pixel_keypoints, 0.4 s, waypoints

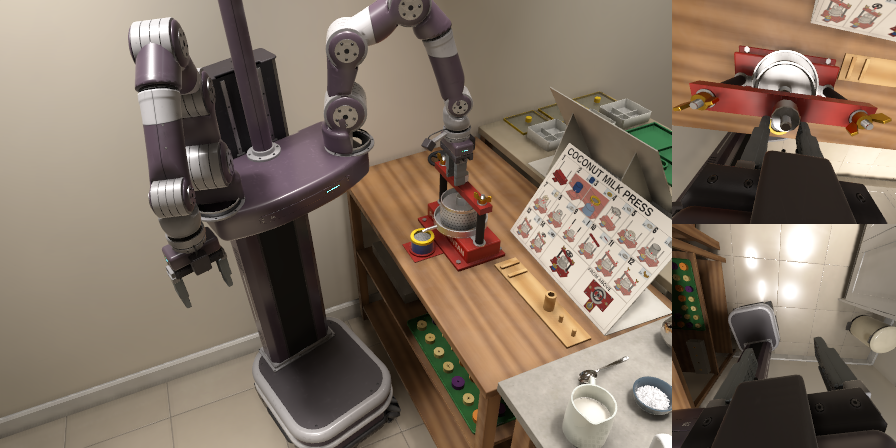R -255 128 1056, 11 78 62, -82 42 -38, 78. L 324 -129 1449, 11 77 63, 28 58 -77, 37. Base. Camera 1831, -11 -77 -63

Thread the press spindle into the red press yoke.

R354527500 L632366504635432504625416504 B500500500
